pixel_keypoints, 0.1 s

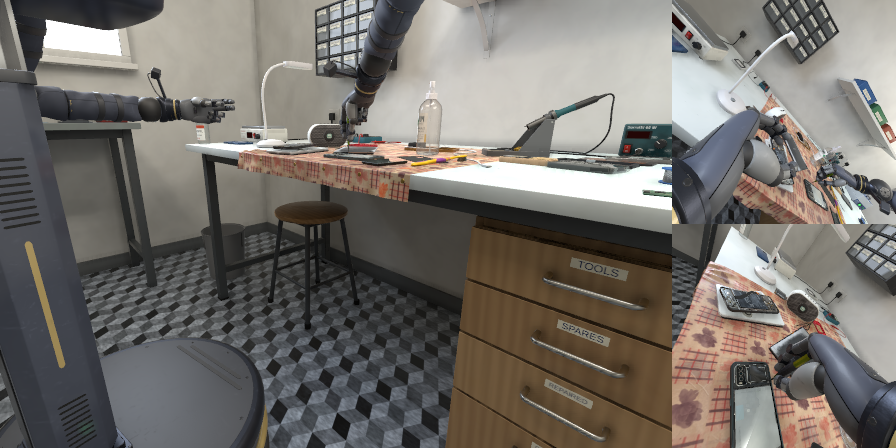R 37 -243 942, -6 90 44, -26 -44 86, 3, tips 16 39 124, 24 57 124, 6 56 125, -10 42 56, -22 42 51. L -338 -366 1042, 95 9 -31, -33 28 -90, 35, tips 15 -22 124, 24 -72 125, 6 -72 125, -10 -40 66, -22 -39 59. Base. Camera 856, 0 -96 -29

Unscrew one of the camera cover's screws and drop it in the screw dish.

R518305505513374507511372498t501518493i498494498m499492497r500500501l501499501 L359322501386321505395321497t500500500i500500500m500500500r500500500l500500499 B500500500
